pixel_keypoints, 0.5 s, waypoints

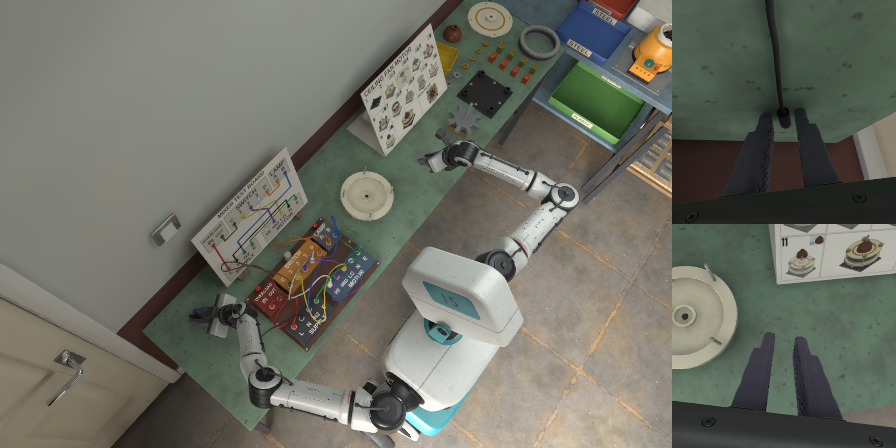R 306 -222 1882, -33 -5 94, 81 -52 26, 20. L -462 306 1808, -73 13 67, -19 90 -39, 23. Base. Camera 1825, 5 -39 -92

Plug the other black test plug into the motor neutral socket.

R605399500 L382636502360642505361633500 B500500500
